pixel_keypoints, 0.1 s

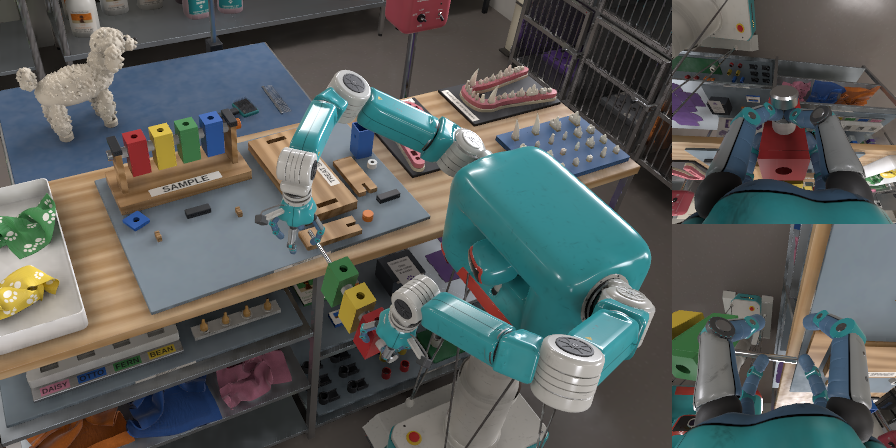R -87 30 1508, -4 68 74, 19 -72 67, 58, tips 0 -36 123, 36 0 123, 0 35 123, -36 0 123. L 102 248 1395, -20 53 82, -25 78 -57, 36, tips 0 10 121, 10 0 123, 0 -40 122, -40 0 122. Base. Camera 1256, 6 -72 -69

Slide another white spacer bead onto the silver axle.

R439436543430510539452479537t500500500i500500500m500500500r500500500 L566642499547690502550664496t502478485i462508462m509541479r542505477 B500500500
